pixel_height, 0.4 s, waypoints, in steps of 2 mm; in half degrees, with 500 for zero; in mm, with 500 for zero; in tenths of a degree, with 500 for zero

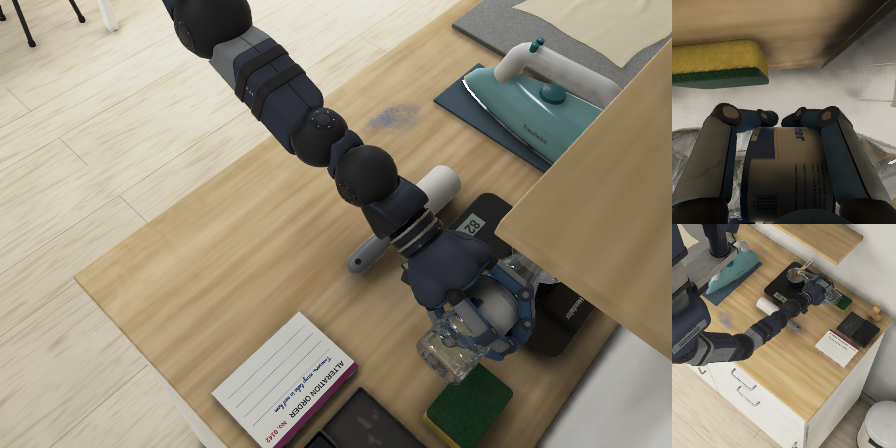R 232 582 231, 68 37 -63, 65 -71 28, 15, tips 0 -20 142, 11 -3 137, -2 11 138, -9 1 138. Base. Camera 1597, 5 83 55, 100 -5 0

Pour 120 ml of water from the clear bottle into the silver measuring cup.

R512342509499500502485t500515493i487503494m502483491r518499490
